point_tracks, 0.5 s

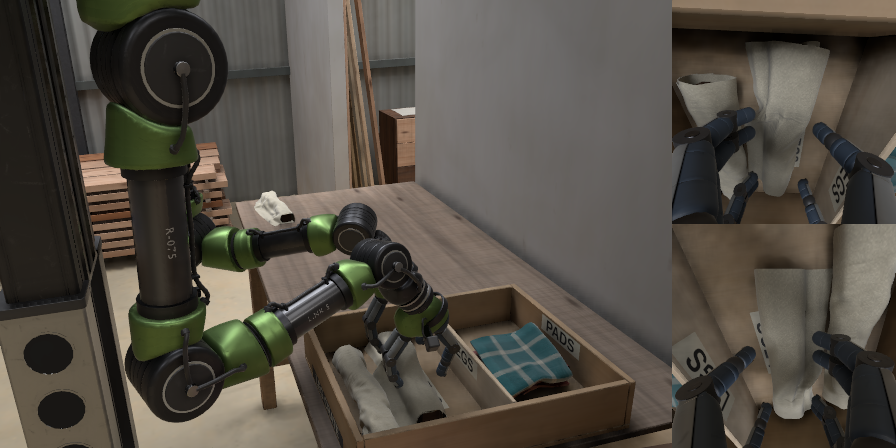R 143 254 1065, 2 90 44, -98 10 -16, 63, tips 0 -41 146, 12 39 147, -12 39 147. L 119 219 1170, 7 97 22, 98 -11 17, 63, tips 0 41 146, 12 -39 146, -12 -39 147. Base. Camera 685, -4 -94 -35
0: (420.8, 312.5, 1.012)
1: (440.9, 367.4, 1.072)
2: (394.9, 374.2, 1.058)
3: (0.000, -0.041, 0.146)
4: (0.012, 0.039, 0.147)
5: (-0.012, 0.039, 0.147)
10: (395.1, 278.3, 1.144)
11: (419.2, 335.8, 1.177)
12: (377.0, 342.0, 1.163)
13: (0.000, 0.041, 0.146)
14: (0.012, -0.039, 0.146)
15: (-0.012, -0.039, 0.147)
base: (0.000, 0.000, 0.000)

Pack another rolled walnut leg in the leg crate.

0: (420.2, 314.6, 1.015)
1: (440.5, 369.1, 1.074)
2: (394.3, 376.0, 1.061)
5: (-0.012, 0.040, 0.146)
10: (397.4, 279.7, 1.141)
11: (420.7, 336.7, 1.178)
12: (378.3, 342.6, 1.164)
13: (0.000, 0.041, 0.145)
15: (-0.012, -0.039, 0.146)
